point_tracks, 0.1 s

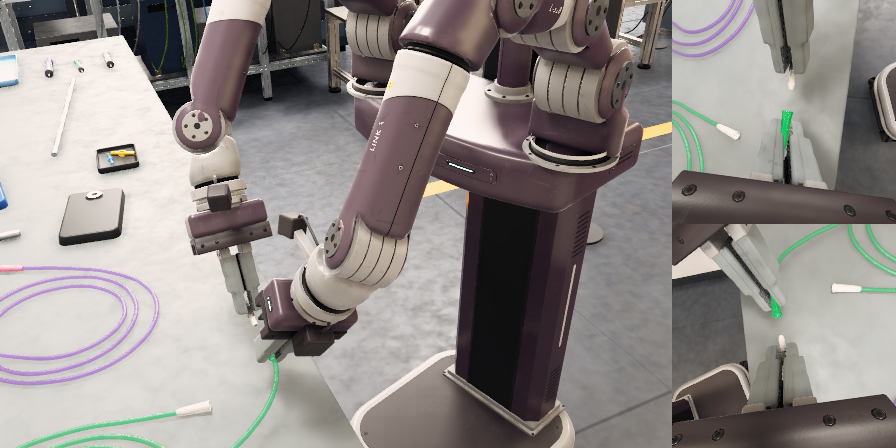R -111 98 812, 24 97 2, -91 24 -33, 8. L -77 145 758, -47 55 69, 86 9 51, 9. Base. Camera 570, -4 -85 -53
0: (222.5, 208.6, 0.809)
1: (256.8, 298.3, 0.817)
2: (235.7, 304.4, 0.808)
10: (315.5, 298.7, 0.675)
11: (280.9, 346.6, 0.765)
12: (258.2, 346.7, 0.751)
base: (0.000, 0.000, 0.000)

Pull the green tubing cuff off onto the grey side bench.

0: (222.6, 208.6, 0.810)
1: (253.9, 299.1, 0.816)
2: (238.6, 303.5, 0.809)
10: (315.5, 298.7, 0.675)
11: (277.4, 346.5, 0.763)
12: (261.9, 346.6, 0.753)
